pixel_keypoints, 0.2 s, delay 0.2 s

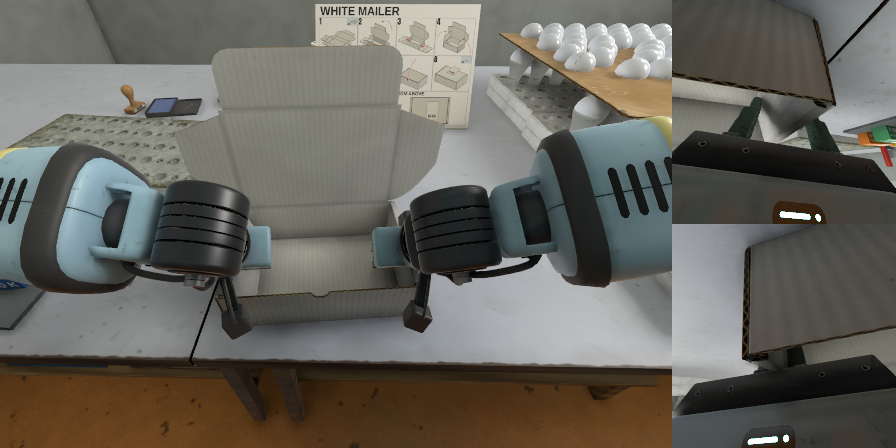R 99 48 482, -4 20 98, -100 4 -5, 9. L -155 53 457, -21 23 95, -98 3 -22, 60. Base. Head 6 44. Camera 1150, 0 -72 -69

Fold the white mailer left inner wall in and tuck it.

R585529500567543499554544500 L384538507367555504420550506 B500500500
